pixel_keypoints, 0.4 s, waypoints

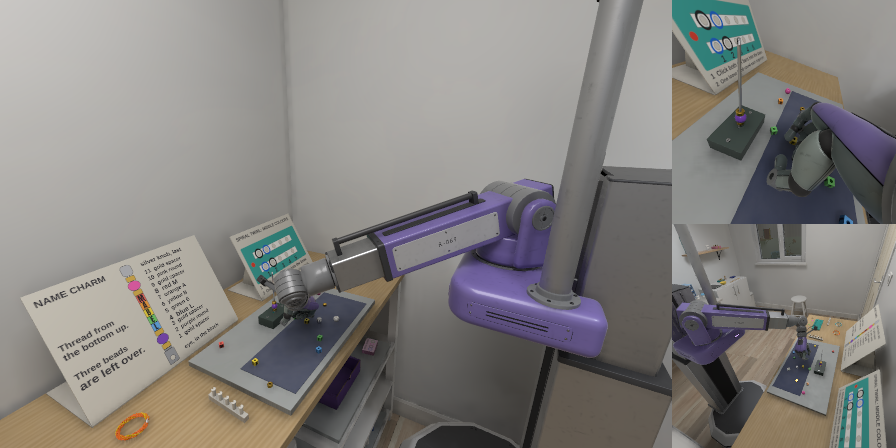R -128 272 916, -33 82 46, 49 -27 83, 9, tips 17 27 104, 18 67 105, 6 36 87, -8 32 78, -18 32 70. Camera 1398, 0 -95 -30

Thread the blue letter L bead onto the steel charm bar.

R488621420472670435477664427t500503500i500498500m500500500r499500500l500500501
